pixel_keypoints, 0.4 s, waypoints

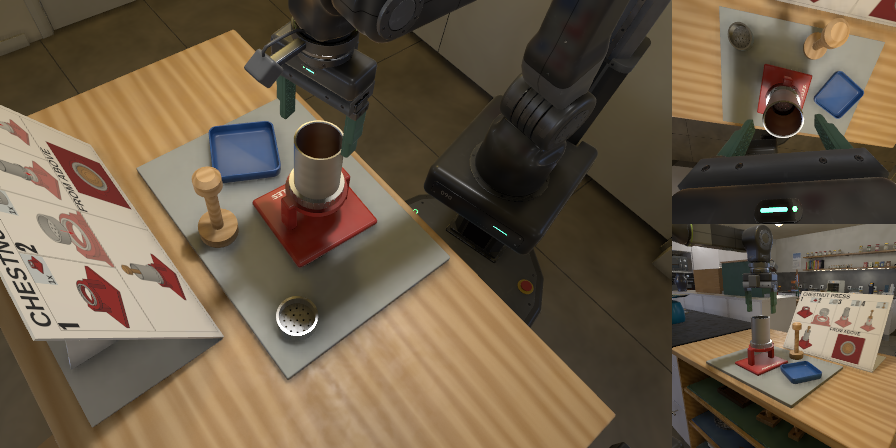R -23 -122 636, -8 52 85, -80 -55 26, 86. Camera 700, 7 -52 -85

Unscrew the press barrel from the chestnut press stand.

R486312617513437600452379598
